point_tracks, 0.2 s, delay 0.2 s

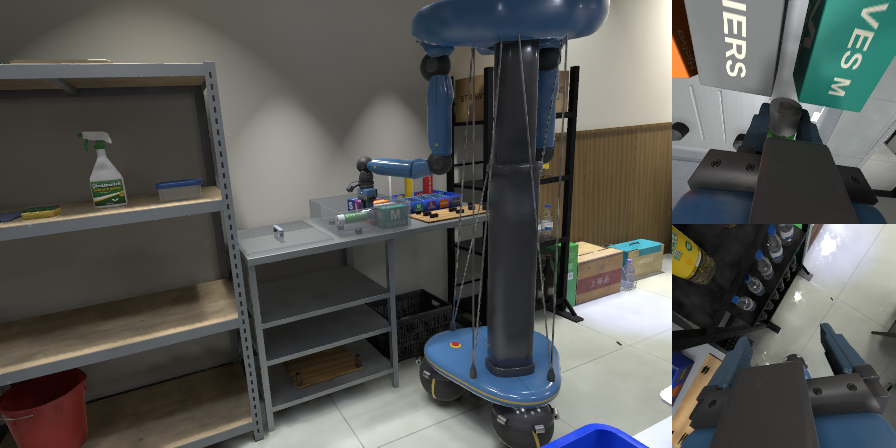R 1013 -345 1997, 25 78 57, 90 3 -44, 94. L 143 -40 1796, 8 97 22, 37 18 -91, 38. Base. Camera 1234, -7 -97 -22
0: (540.0, 131.5, 1.929)
1: (526.3, 154.1, 2.022)
2: (552.0, 153.1, 1.972)
10: (365.4, 187.5, 1.769)
11: (369.9, 215.2, 1.770)
12: (364.1, 213.1, 1.822)
base: (0.000, 0.000, 0.000)

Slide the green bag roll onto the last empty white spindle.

10: (364.6, 172.1, 1.779)
11: (366.9, 199.9, 1.788)
12: (360.9, 197.5, 1.835)
